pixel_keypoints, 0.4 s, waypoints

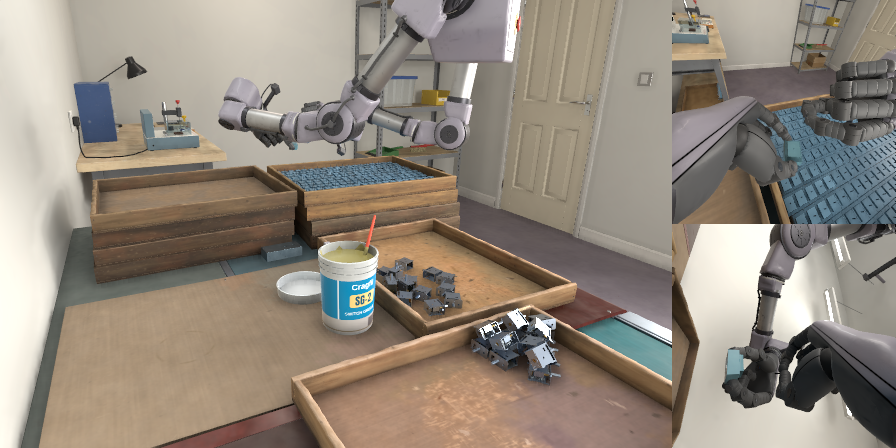R -126 -299 1330, -98 11 -15, 12 -22 -97, 0, tips 15 41 108, 21 50 109, 5 44 65, -12 41 58, -28 39 53. L -138 -236 1338, 65 69 33, 27 20 -94, 15, tips 14 -25 124, 22 -65 125, 5 -45 63, -12 -43 55, -28 -41 51. Base. Camera 476, 0 -95 -33

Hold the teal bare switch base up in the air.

R496344500457351500457347500t501503499i500496498m500500500r500500501l500500500 L427321501455367507454368497t505487497i499513496m500499499r500500500l500500500 B500500500
